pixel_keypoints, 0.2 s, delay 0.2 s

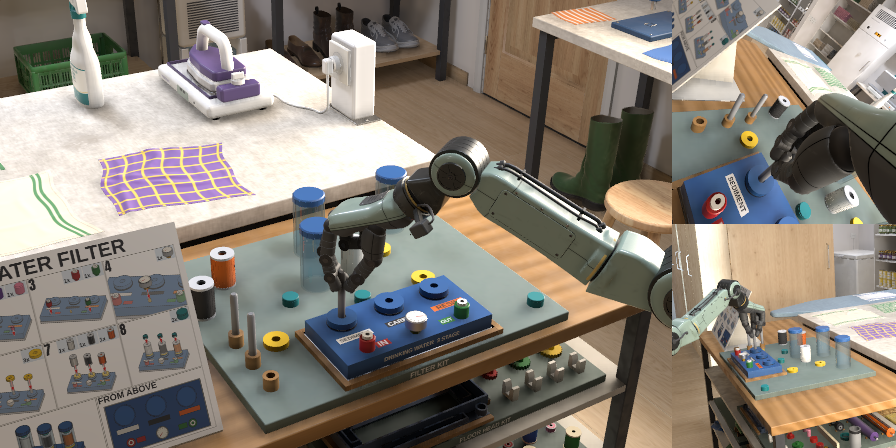R 15 85 1460, -16 85 50, -91 -32 27, 0, tips 21 48 148, 31 67 150, 8 65 149, -14 52 68. Base. Camera 927, 0 -87 -49

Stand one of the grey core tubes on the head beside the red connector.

R522481500523590498495575503t499485501i500513500m501516501r500496512
